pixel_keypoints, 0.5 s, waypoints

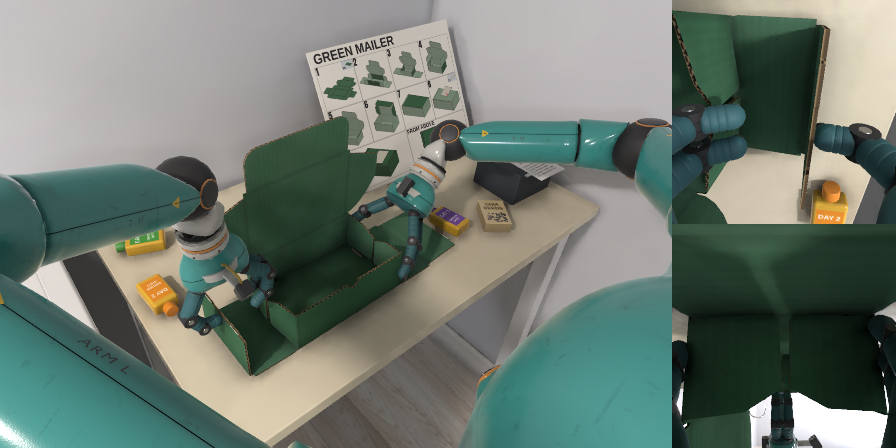R 68 44 868, -57 82 -1, 69 48 -55, 126, tips 0 -76 144, 12 67 148, -12 75 146. L -146 127 705, 9 71 70, -77 50 -40, 42, tips 0 27 130, 12 -32 130, -12 -32 130. Base. Camera 617, 2 -77 -64

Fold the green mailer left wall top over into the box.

R575455501510511497565567504t500513504i500500500m500482505 L376548500379652499418611502t500506502i500499500m500500500 B500500500
